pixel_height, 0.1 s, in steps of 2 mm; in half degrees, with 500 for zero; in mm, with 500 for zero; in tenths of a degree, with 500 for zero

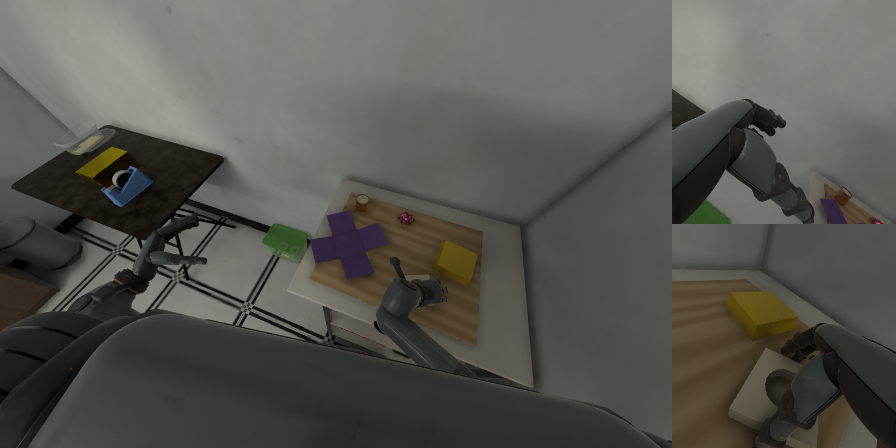R 270 714 223, 6 96 29, 100 -7 3, 96, tips 17 -15 121, 29 101 125, 6 95 124, -17 94 121. L -351 494 276, 85 29 43, 38 23 -90, 96, tips 17 13 122, 29 -106 123, 6 -107 125, -18 -107 121. Base. Camera 1599, 0 84 55, 100 0 0

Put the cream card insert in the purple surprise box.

R419287442500500500484t500503501i500496501m500499500r500498500 L196238553 B500500500
